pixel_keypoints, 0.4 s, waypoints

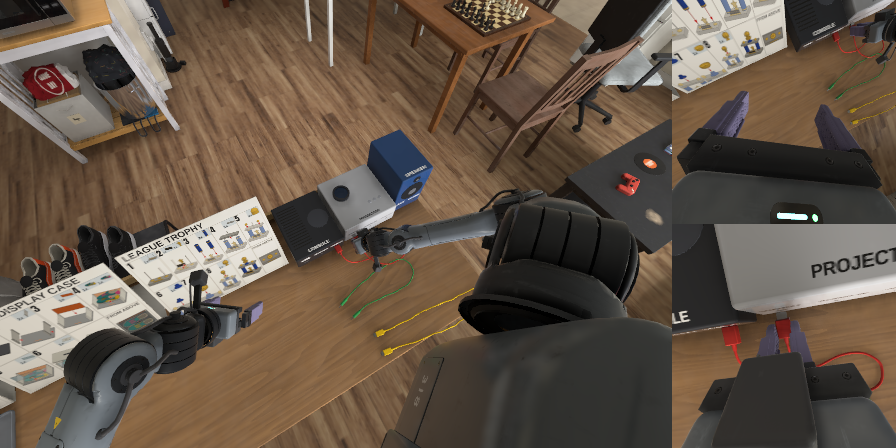R 84 62 1010, -23 2 97, 87 -43 21, 20. L -229 190 623, 11 3 99, 99 8 -12, 94. Base. Camera 980, 0 -44 -90

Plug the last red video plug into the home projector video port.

R532525501519525503524521499 L370647500 B500500500
